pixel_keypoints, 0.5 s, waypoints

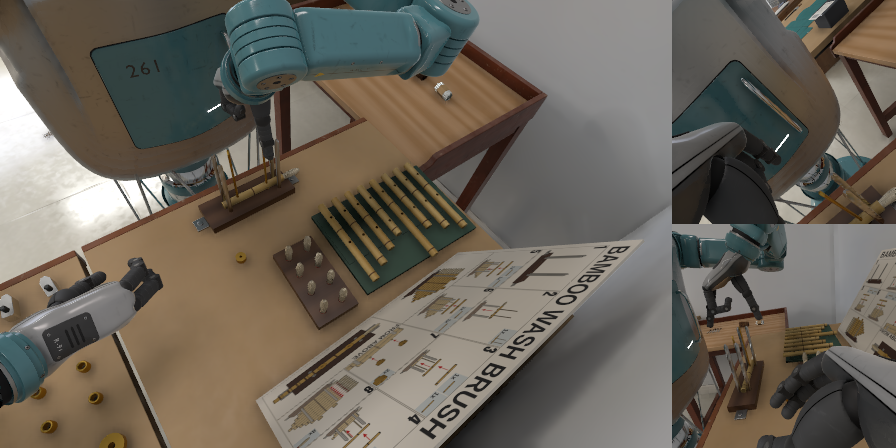R -276 64 471, -27 -28 92, 95 -20 22, 28, tips 15 26 124, 24 68 126, 6 68 125. L -135 -146 573, -9 54 84, 61 70 -39, 69, tips 15 10 123, 15 -104 124, 6 -44 74. Base. Camera 586, 9 -54 -84

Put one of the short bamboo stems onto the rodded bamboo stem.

R249649500t500500500i500500500m500500500 L476272543489377563458364510t500473501i500525501m500500500 B500500500
